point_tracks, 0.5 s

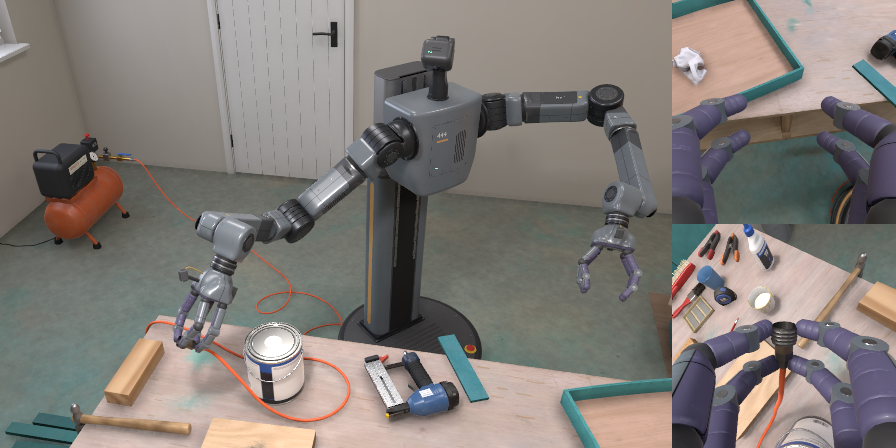R -341 274 1439, -40 92 -6, -51 -17 84, 21, tips 23 -19 175, 22 21 174, -22 11 175, -22 -14 175. L 721 176 1650, -26 94 -21, -93 -19 31, 78, tips 22 48 176, 22 -49 176, -22 -49 176, -22 49 176. Camera 2047, -1 -84 -54
0: (210.0, 292.9, 1.446)
1: (191.8, 343.2, 1.421)
2: (186.2, 337.4, 1.456)
3: (0.023, -0.019, 0.175)
4: (0.022, 0.021, 0.174)
5: (-0.022, 0.011, 0.175)
6: (-0.022, -0.014, 0.175)
10: (611.5, 246.3, 1.676)
11: (584.7, 284.7, 1.665)
12: (623.8, 292.9, 1.635)
13: (0.022, 0.048, 0.176)
14: (0.022, -0.049, 0.176)
15: (-0.022, -0.049, 0.176)
16: (-0.022, 0.049, 0.176)

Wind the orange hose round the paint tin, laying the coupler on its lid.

0: (200.9, 277.9, 1.527)
1: (180.9, 323.2, 1.517)
2: (176.9, 318.7, 1.538)
3: (0.023, 0.017, 0.155)
4: (0.022, -0.029, 0.144)
5: (-0.022, -0.037, 0.141)
6: (-0.022, 0.037, 0.140)
10: (611.6, 246.3, 1.676)
11: (584.9, 284.7, 1.665)
12: (623.8, 292.8, 1.635)
14: (0.022, -0.050, 0.176)
